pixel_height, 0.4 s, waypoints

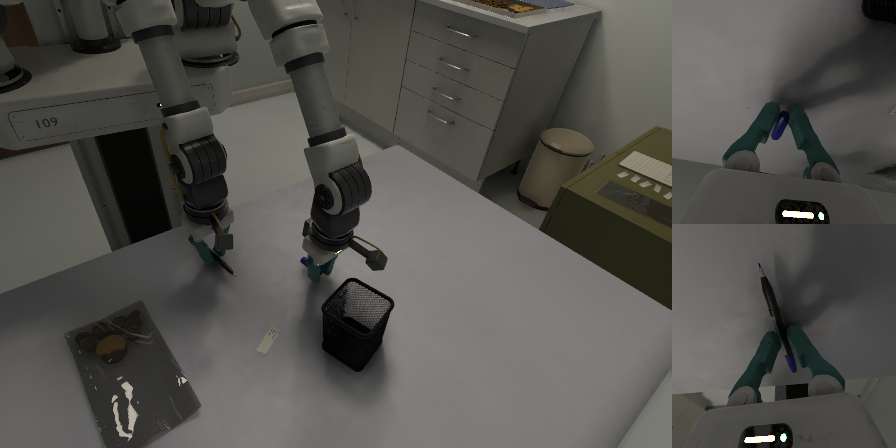R -184 527 530, -3 100 2, -70 -1 -72, 8. L 8 526 495, -12 99 11, -70 -1 -71, 10. Camera 551, 4 65 76, 100 -7 0

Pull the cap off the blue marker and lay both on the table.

R212253017500500500492 L319272018500499499490
